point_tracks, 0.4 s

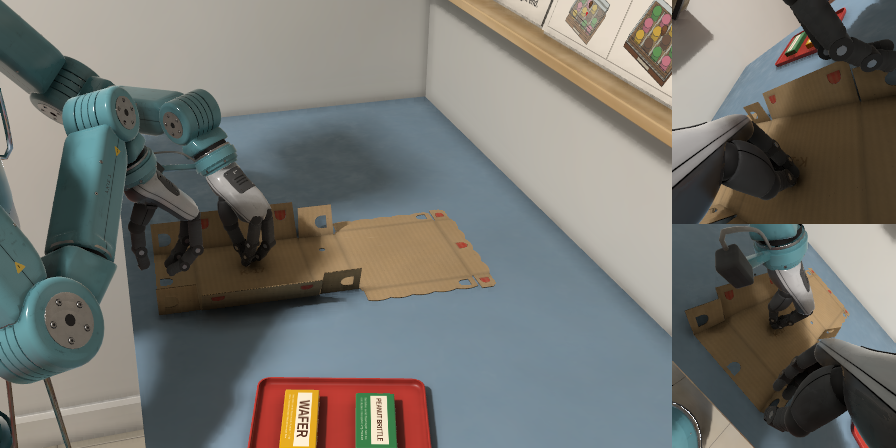R -238 49 1144, -25 89 38, 90 7 43, 20, tips 15 29 124, 21 65 126, 4 64 125. L -132 49 1274, 1 88 48, -83 -26 49, 0, tips 13 -44 123, 21 -48 124, 4 -48 124. Base. Camera 1475, 0 -87 -48
0: (173.4, 178.3, 1.098)
1: (142.2, 259.1, 1.136)
2: (172.2, 260.6, 1.153)
3: (0.015, 0.029, 0.124)
4: (0.021, 0.065, 0.126)
5: (0.004, 0.064, 0.125)
10: (241.7, 183.3, 1.216)
11: (241.2, 253.8, 1.279)
12: (251.7, 257.6, 1.269)
13: (0.013, -0.044, 0.123)
14: (0.021, -0.048, 0.124)
15: (0.004, -0.048, 0.124)
base: (0.000, 0.000, 0.000)

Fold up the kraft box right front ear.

0: (165.7, 170.9, 1.081)
1: (147.3, 261.0, 1.108)
2: (172.3, 254.5, 1.137)
3: (0.014, 0.028, 0.124)
4: (0.021, 0.064, 0.126)
5: (0.003, 0.065, 0.126)
10: (241.1, 186.8, 1.217)
11: (240.1, 257.0, 1.280)
12: (250.7, 260.9, 1.270)
13: (0.019, -0.071, 0.110)
14: (0.019, -0.030, 0.115)
15: (0.005, -0.040, 0.119)
